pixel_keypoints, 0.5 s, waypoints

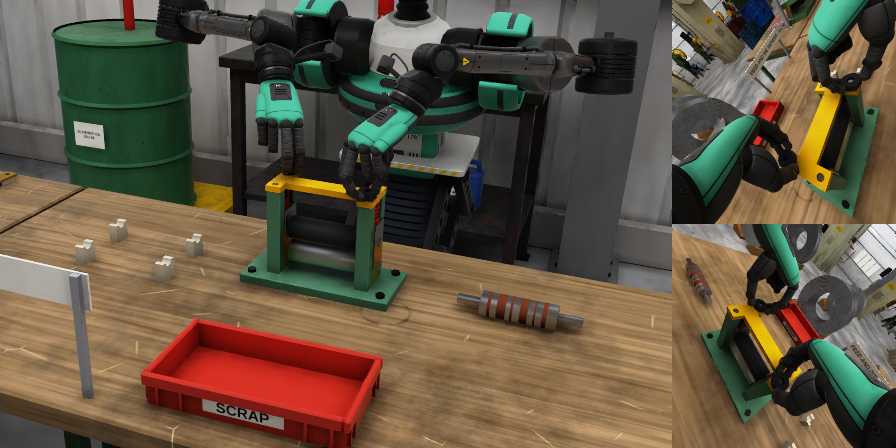R -78 -101 1331, -3 92 39, 17 39 -90, 22, tips 15 28 124, 24 64 125, 6 65 125, -10 42 56, -22 42 51. L 47 -54 1237, -3 91 41, 85 -19 49, 23, tips 20 -27 124, 23 -65 125, 6 -65 125, -10 -43 56, -22 -42 51. Base. Camera 637, 3 -91 -40

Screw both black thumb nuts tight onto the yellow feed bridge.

R453304500455405495450413505t502522493i498490497m500489496r501499500l501499501 L534336500549446495512447505t497508500i500490500m501489500r500500503l501501500 B500500500
